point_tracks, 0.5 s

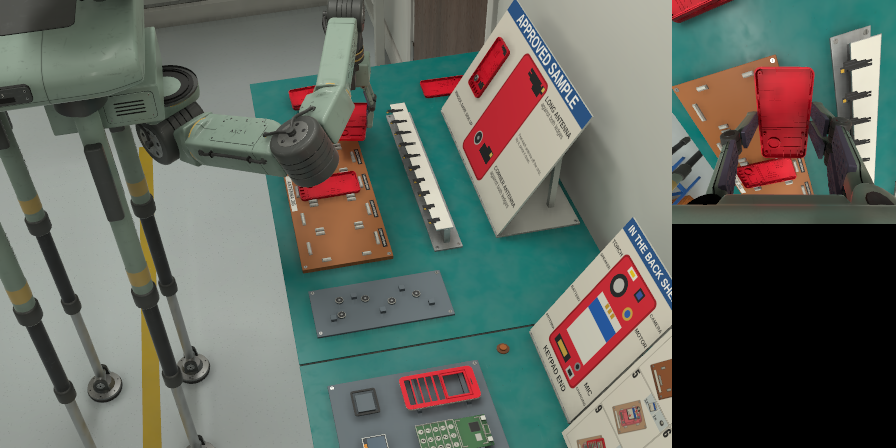R 35 -233 1852, 6 71 70, 99 3 -11, 64. Base. Camera 1203, -5 -72 -70
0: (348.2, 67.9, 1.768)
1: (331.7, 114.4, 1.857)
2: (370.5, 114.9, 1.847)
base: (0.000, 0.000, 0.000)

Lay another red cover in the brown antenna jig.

0: (347.3, 90.5, 1.718)
1: (334.1, 133.4, 1.815)
2: (365.7, 142.4, 1.788)
